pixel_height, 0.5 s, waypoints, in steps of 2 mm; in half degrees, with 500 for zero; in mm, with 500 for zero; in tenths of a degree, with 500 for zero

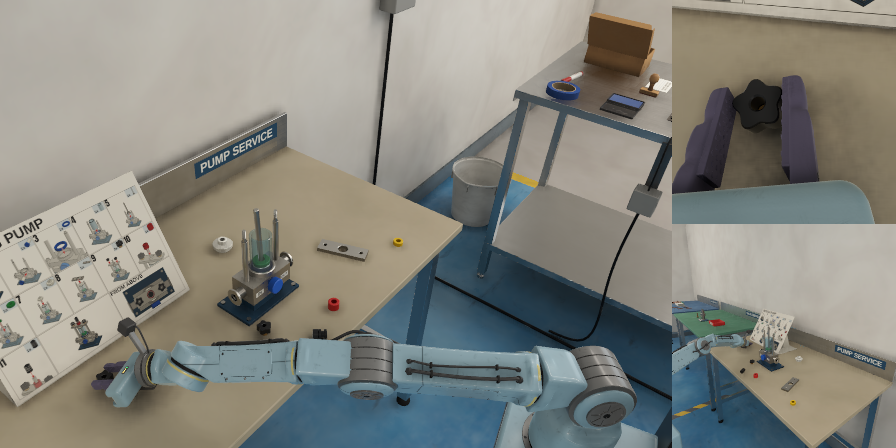R -394 948 776, -90 38 23, 25 1 97, 32. Base. Camera 1752, 3 59 80, 100 -5 0

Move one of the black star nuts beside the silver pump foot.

R112366406500500500488
